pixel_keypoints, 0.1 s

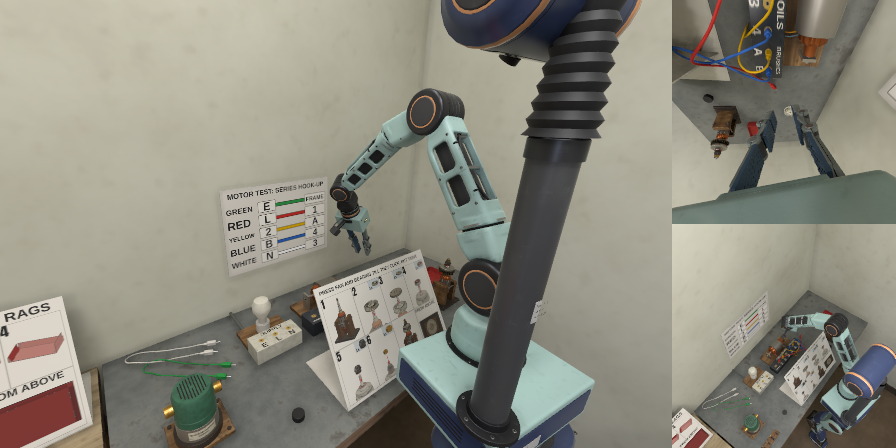R 96 88 1087, 27 70 66, -84 -16 51, 29. Base. Camera 671, 2 -94 -34

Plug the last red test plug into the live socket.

R529510526539547525527543521 B500500500
